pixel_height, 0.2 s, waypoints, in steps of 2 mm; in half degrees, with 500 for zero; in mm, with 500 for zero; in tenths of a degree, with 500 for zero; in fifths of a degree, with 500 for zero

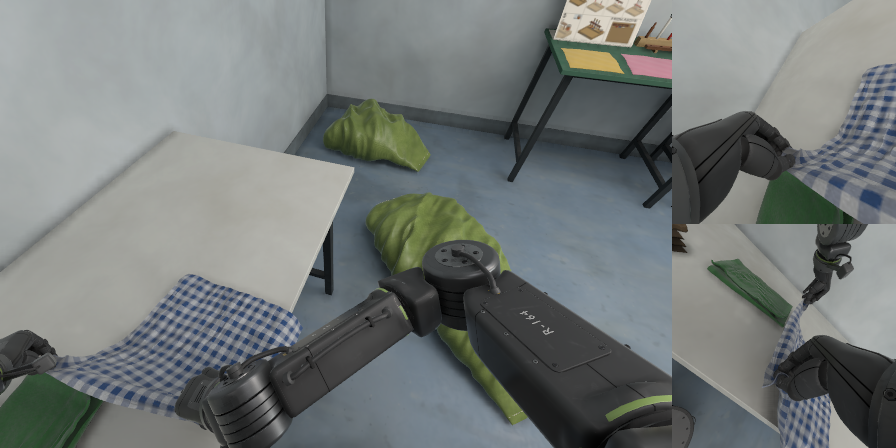R -184 537 85, -1 100 0, -95 -1 32, 0, tips 12 43 101, 18 48 106, 3 48 106, -11 40 102, -24 42 92. L -480 538 161, -3 100 3, 59 4 -80, 0, tips 14 -37 102, 17 -48 106, 4 -45 103, -11 -42 103, -23 -43 92. Base. Head 0 49. Camera 1460, 0 75 66, 100 0 0

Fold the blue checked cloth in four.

R216417466500500499500t502505498i499489496m500494497r500501500l500500500 L048363466500500500500t500492497i500509497m500500501l500500500 B500500500
